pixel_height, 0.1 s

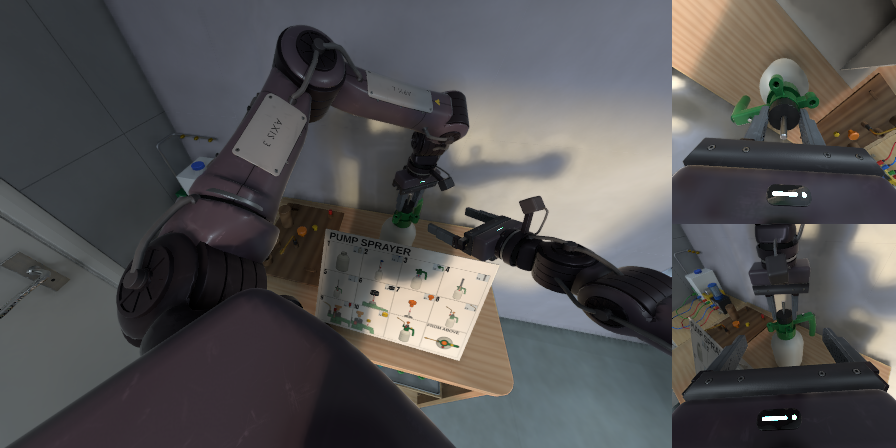R 276 393 360, -41 38 83, 90 0 44, 110. L 211 463 491, -2 100 3, -93 0 -36, 42. Base. Head 48 48. Camera 712, 0 75 67, 100 0 0

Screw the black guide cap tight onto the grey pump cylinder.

R451219319500500500500 L408197274500472500494 B500500500 E499500
